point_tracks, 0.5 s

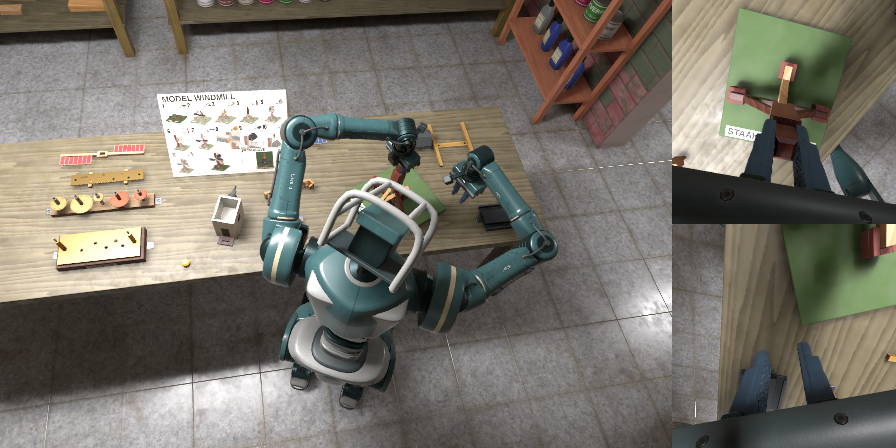R 407 -95 1559, -7 47 88, -55 -76 36, 28. L 208 -179 1495, 8 37 93, 55 76 -35, 17. Base. Camera 1472, 7 -46 -88
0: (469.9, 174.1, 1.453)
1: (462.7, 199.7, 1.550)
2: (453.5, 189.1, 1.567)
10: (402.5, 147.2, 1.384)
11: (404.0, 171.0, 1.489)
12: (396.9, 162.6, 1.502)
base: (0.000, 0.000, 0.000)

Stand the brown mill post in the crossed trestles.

0: (469.9, 174.0, 1.453)
1: (462.8, 199.6, 1.551)
2: (453.5, 189.0, 1.568)
10: (401.2, 149.5, 1.395)
11: (401.1, 171.2, 1.503)
12: (397.4, 166.7, 1.510)
